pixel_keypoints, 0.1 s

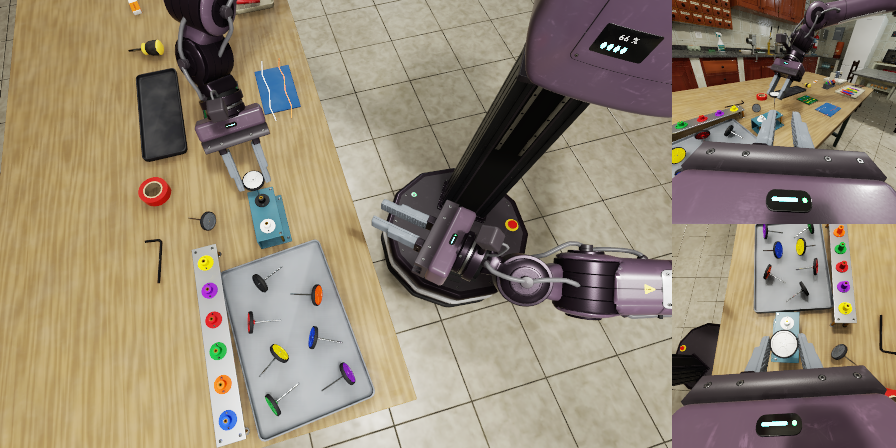R -151 -81 654, 23 83 51, -93 35 -14, 39. L 75 -13 554, -86 -42 29, 51 -80 32, 22. Camera 703, -1 -38 -92

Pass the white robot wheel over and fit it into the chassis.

R391336502429426501404439503 L621537500
